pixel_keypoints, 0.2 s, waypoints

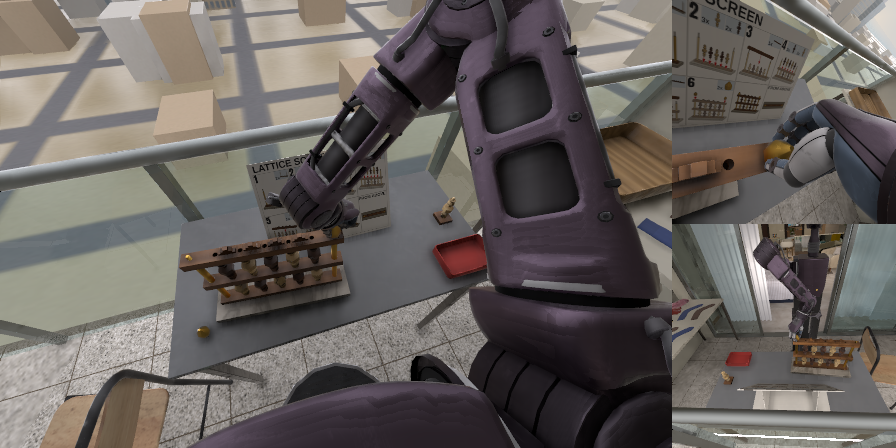R -5 12 538, -4 64 77, 53 -64 56, 18, tips 15 25 104, 21 55 104, 4 57 105, -8 34 52, -17 33 47. Base. Head -15 54. Camera 722, 0 -58 -81

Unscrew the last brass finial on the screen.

R496444502496512506496500494t503539477i496481492m500480490r500500498l500500499 B500500500
